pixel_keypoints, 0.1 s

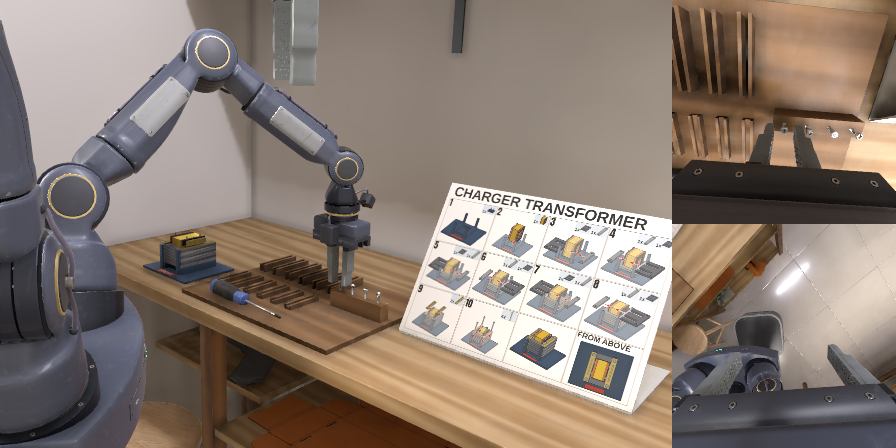R -39 -141 598, -3 97 25, 20 25 -95, 110. L 8 106 1304, -3 97 24, 74 19 -65, 24. Base. Camera 493, 3 -97 -25

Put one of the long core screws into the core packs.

R458100500447266500467271500 L505491500506580506499576494 B500500500
